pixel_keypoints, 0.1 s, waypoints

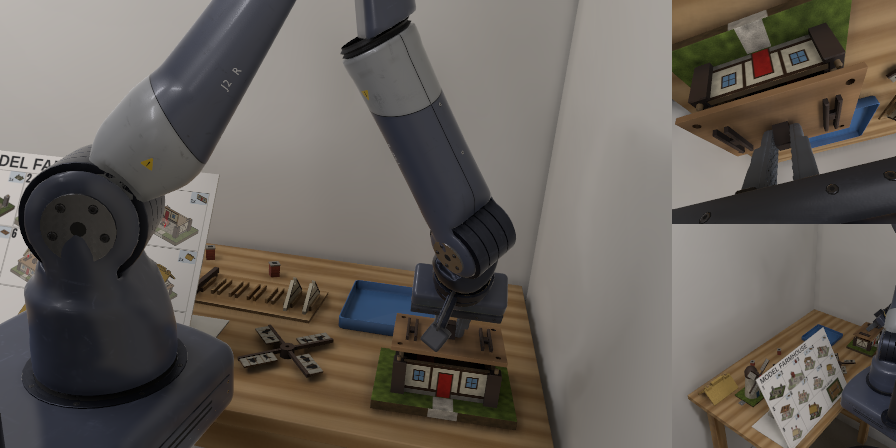R 156 139 813, 5 56 83, -98 -12 14, 15. Base. Camera 1305, 6 -95 -32

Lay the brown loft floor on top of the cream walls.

R622597505622662504601657503 B501501500
